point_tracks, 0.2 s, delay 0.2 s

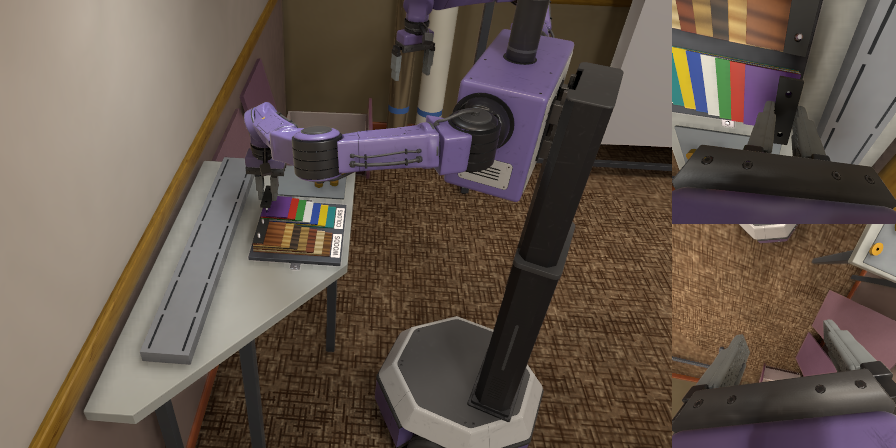R 218 -440 1639, -3 78 62, -91 24 -34, 94. L -176 -78 1460, -2 78 63, -100 -7 5, 25. Base. Camera 935, 2 -78 -63
0: (414.7, 30.6, 1.564)
1: (426.6, 68.7, 1.658)
2: (392.9, 74.6, 1.619)
10: (264.5, 153.1, 1.385)
11: (258.5, 192.3, 1.461)
12: (275.6, 193.4, 1.459)
base: (0.000, 0.000, 0.000)

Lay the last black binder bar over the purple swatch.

0: (414.7, 30.6, 1.564)
1: (426.6, 68.6, 1.659)
2: (392.9, 74.6, 1.620)
10: (264.7, 156.3, 1.391)
11: (260.2, 195.3, 1.467)
12: (274.2, 196.2, 1.465)
base: (0.000, 0.000, 0.001)
